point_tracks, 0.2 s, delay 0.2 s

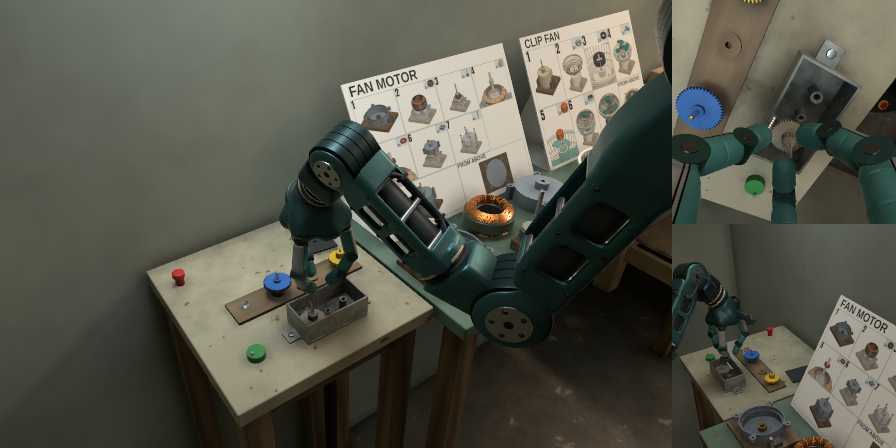R -28 78 801, 0 82 57, 53 48 -70, 23, tips 0 -20 152, 17 10 153, -17 10 153. Base. Camera 606, -1 -82 -57
0: (314.4, 207.7, 0.733)
1: (309.1, 267.6, 0.816)
2: (323.6, 283.1, 0.786)
3: (0.000, -0.020, 0.152)
4: (0.017, 0.010, 0.153)
5: (-0.017, 0.010, 0.153)
base: (0.000, 0.000, 0.000)

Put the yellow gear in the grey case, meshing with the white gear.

0: (331.4, 179.5, 0.799)
1: (325.6, 237.0, 0.883)
2: (339.1, 250.6, 0.852)
